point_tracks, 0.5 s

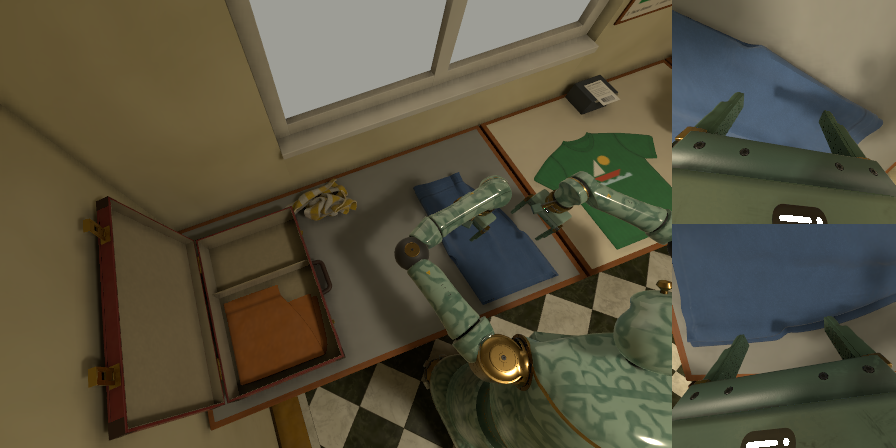R 632 -2 1072, -17 46 87, -54 -78 31, 102. L 419 4 1083, -10 44 89, -58 -75 31, 102. Base. Camera 1110, -7 -41 -91
0: (553.6, 203.9, 0.967)
1: (539.9, 237.1, 1.053)
2: (513.1, 208.3, 1.091)
10: (478.1, 206.4, 0.977)
11: (448.0, 210.5, 1.103)
12: (473.5, 238.0, 1.064)
base: (0.000, 0.000, 0.000)

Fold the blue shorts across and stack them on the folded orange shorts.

0: (541.4, 201.8, 0.993)
1: (526.4, 236.8, 1.070)
2: (504.5, 206.8, 1.119)
10: (481.0, 221.1, 0.980)
11: (449.8, 223.8, 1.104)
12: (468.8, 255.3, 1.056)
